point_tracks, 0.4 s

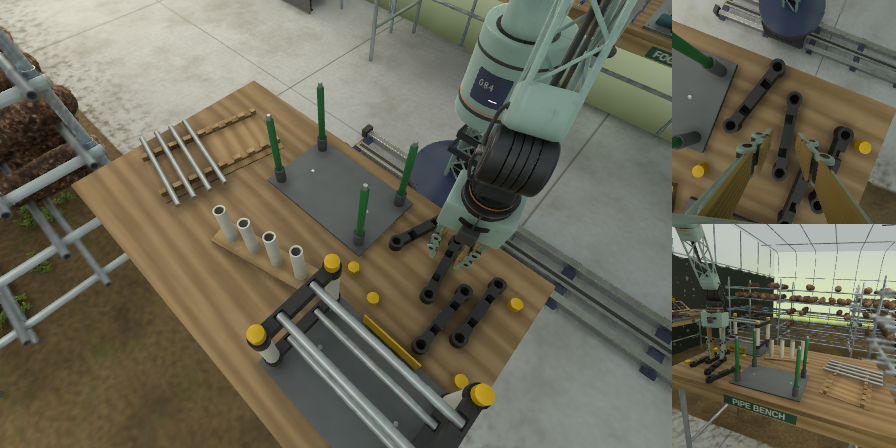R 259 69 779, 1 47 88, 87 43 -25, 46. Camera 777, 1 -53 -85
0: (464.2, 229.4, 0.673)
1: (434.0, 246.6, 0.787)
2: (461.1, 259.7, 0.771)

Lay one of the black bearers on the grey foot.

0: (465.6, 231.3, 0.678)
1: (435.1, 250.7, 0.789)
2: (461.7, 264.8, 0.771)
